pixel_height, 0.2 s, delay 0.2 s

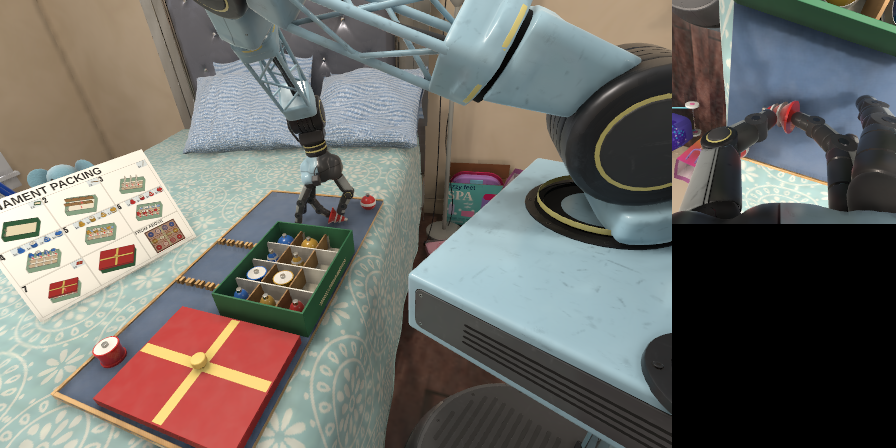R -67 507 875, 12 99 -2, -98 12 14, 18, tips 0 -22 176, 30 101 173, 0 20 178, -30 101 173. Base. Camera 570, -6 54 84, 99 12 0

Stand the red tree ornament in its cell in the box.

R326205063500472501485t500505498i500500500m500493498r500500500 B500500500
